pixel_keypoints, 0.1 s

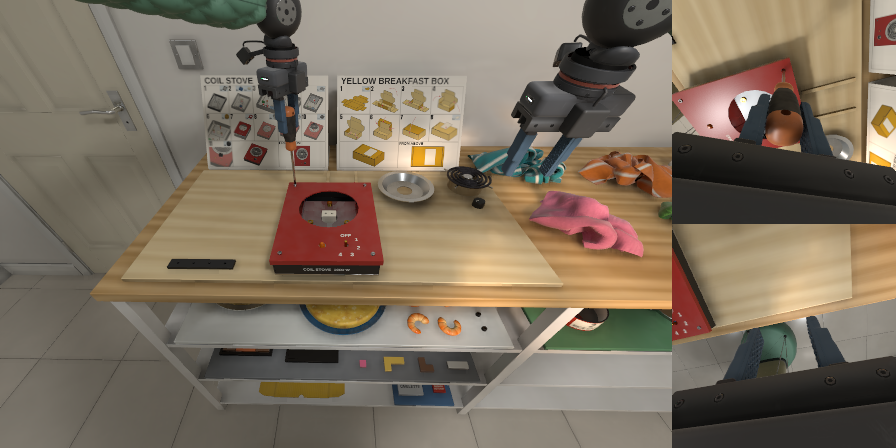R 306 -91 423, 1 65 76, 100 1 -1, 50. L -111 -232 623, -2 75 66, 50 -57 65, 32. Base. Camera 475, 0 -75 -66

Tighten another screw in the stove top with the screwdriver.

R742296498 L445265503460349489443355518 B500500500
